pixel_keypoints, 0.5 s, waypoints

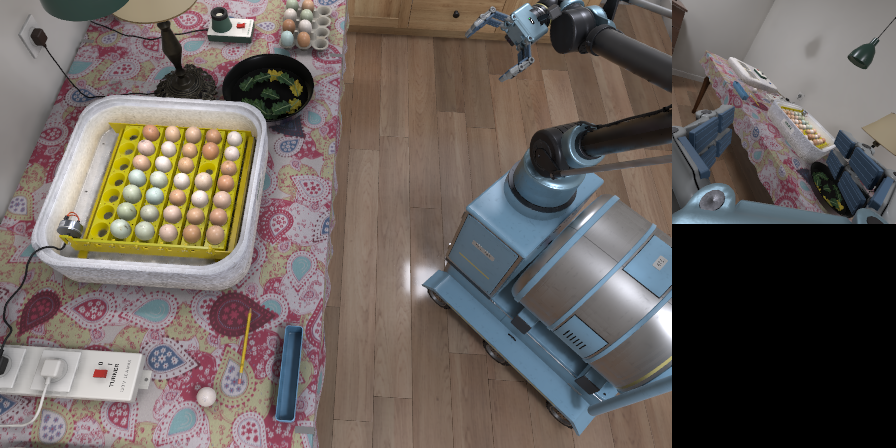R 351 -395 1145, -77 58 -26, -60 -80 1, 120. Camera 1117, 2 -48 -88

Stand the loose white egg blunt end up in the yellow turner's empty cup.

R679216493663291495625220496
